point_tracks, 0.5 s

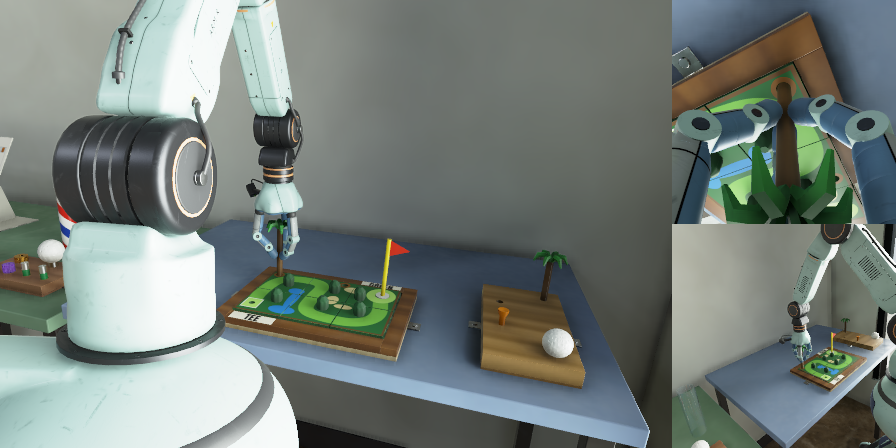R -117 57 945, -2 95 30, 96 -6 27, 6, tips 0 -10 146, 10 6 146, -10 6 146. Base. Camera 410, 4 -96 -29
0: (277.6, 194.1, 0.909)
1: (272.0, 251.2, 0.942)
2: (284.6, 250.3, 0.949)
3: (0.000, -0.010, 0.146)
4: (0.010, 0.006, 0.146)
5: (-0.010, 0.006, 0.146)
base: (0.000, 0.000, 0.000)

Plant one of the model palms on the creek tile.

0: (277.3, 200.0, 0.912)
1: (273.2, 256.6, 0.945)
2: (282.8, 255.8, 0.950)
3: (0.001, 0.003, 0.139)
4: (-0.007, -0.003, 0.135)
5: (0.007, -0.003, 0.135)
